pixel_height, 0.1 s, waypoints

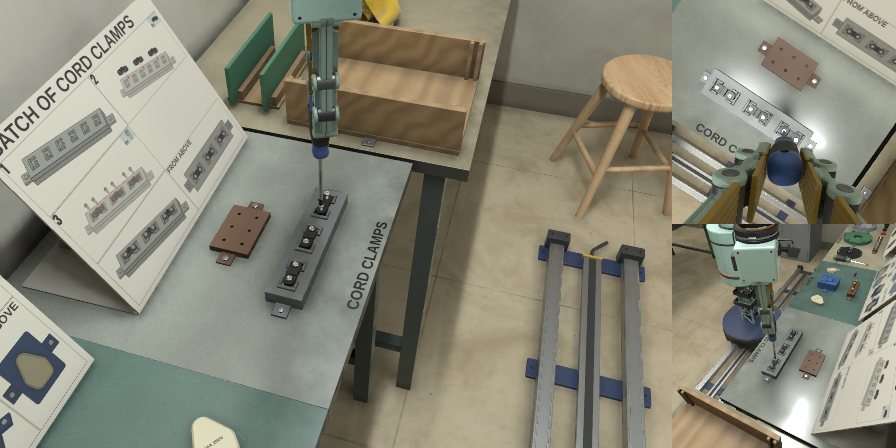R -17 511 717, 0 100 0, -15 0 99, 32. Camera 726, 0 71 70, 100 0 0

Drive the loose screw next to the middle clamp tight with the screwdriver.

R322115210500541500468
